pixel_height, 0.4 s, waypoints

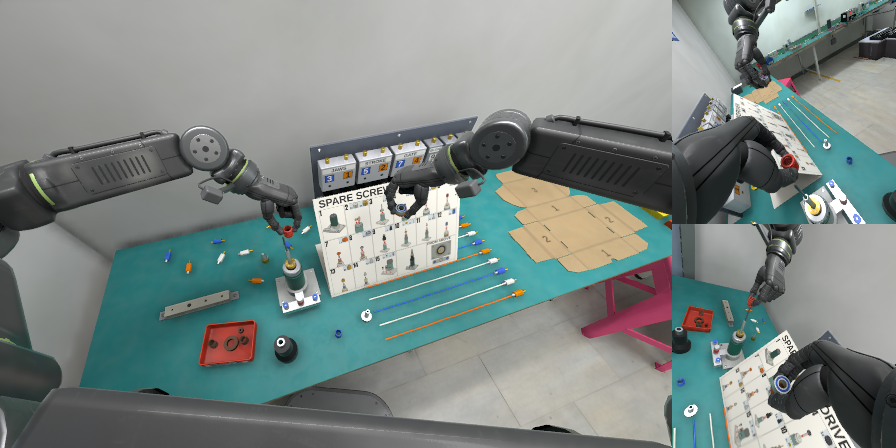R 130 376 326, -7 99 -14, -83 2 56, 14, tips 13 25 104, 20 51 105, 6 53 104, -9 36 47, -18 35 43. L -99 404 301, 8 96 -28, -97 1 -24, 5, tips 13 -28 104, 13 -54 105, 6 -38 53, -8 -35 47, -18 -34 43. Base. Head 4 52. Camera 701, 0 79 61, 100 0 0

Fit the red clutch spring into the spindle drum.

R400209325500500500486t502525490i498488495m499488495r500500500l501499501 L279227288500498500495t501491497i502509497m500500500r500501501l500500500 B500500500 E500500
